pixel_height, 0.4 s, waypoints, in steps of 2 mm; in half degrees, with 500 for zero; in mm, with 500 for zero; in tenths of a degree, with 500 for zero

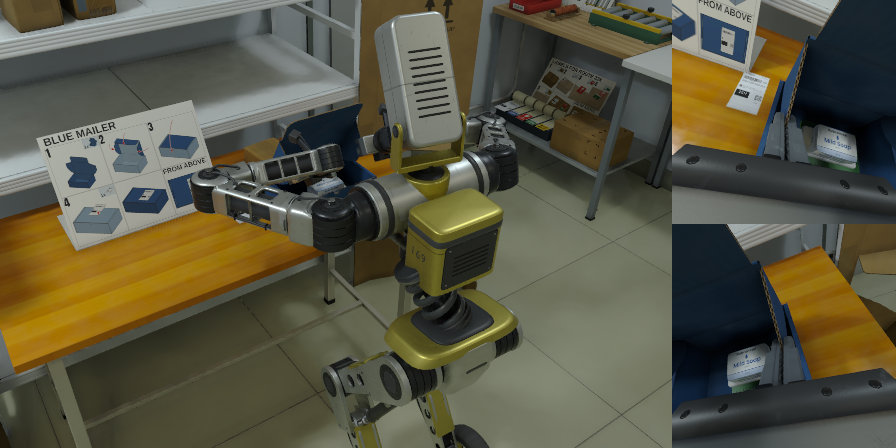R 76 883 1616, -42 59 69, 87 5 48, 2. L -114 884 1489, -48 58 65, 78 -5 62, 2. Base. Camera 1792, 0 57 82, 100 0 0

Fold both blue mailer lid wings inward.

R361149455500500500518 L291173454499500500502 B500500500
